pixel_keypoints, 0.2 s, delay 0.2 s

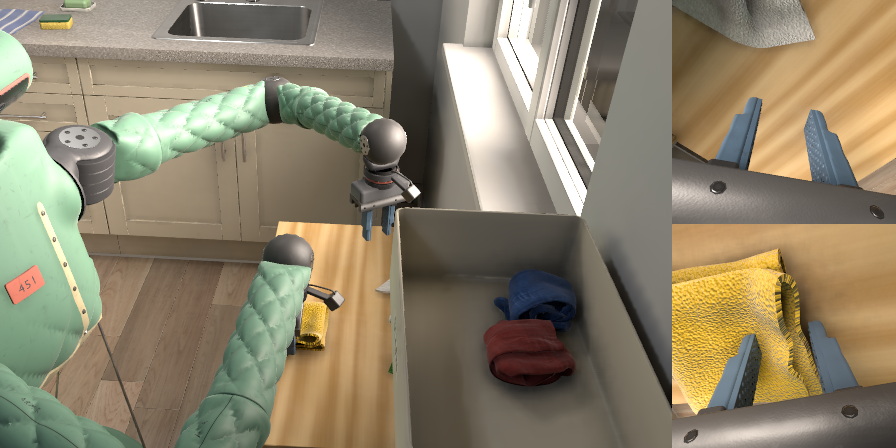R -85 215 1304, -2 75 67, -5 66 -75, 40. L 84 15 1434, -3 83 56, -89 24 -39, 37. Camera 933, 3 -83 -56

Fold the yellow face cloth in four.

R454605505456652502454676515 L543435500
